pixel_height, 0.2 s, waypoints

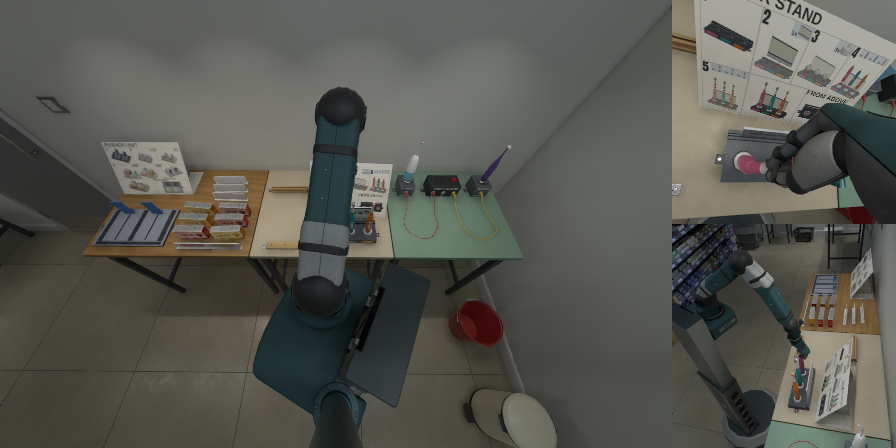R 12 796 611, -32 88 -34, 47 46 75, 0, tips 15 37 125, 23 46 124, 6 53 126. Base. Head -64 57. Camera 1055, 0 84 54, 100 0 0

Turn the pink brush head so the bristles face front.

R338203266500497499501t500505499i500499500m500496498 B500500500
